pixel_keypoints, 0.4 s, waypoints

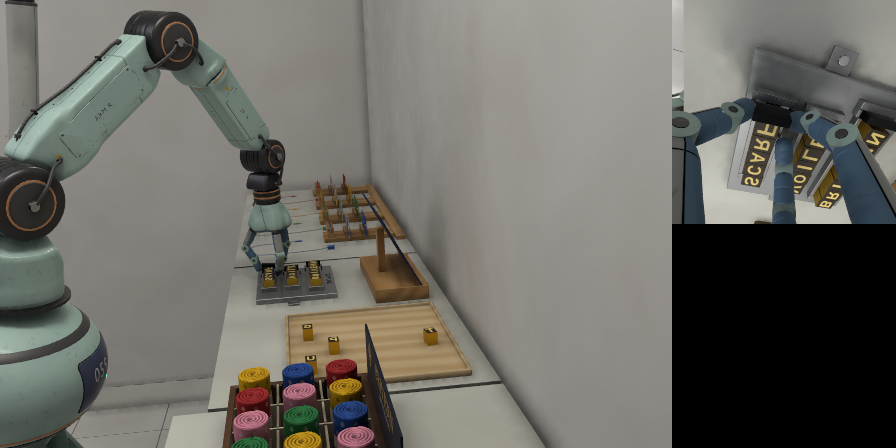R -138 93 1592, 8 95 30, 99 -3 -15, 30, tips 0 -35 146, 8 7 148, -20 12 147. Base. Camera 1326, -6 -96 -25

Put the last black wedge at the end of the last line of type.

R432485500423562500453560499t500486500i509505500m500500500 B500500500
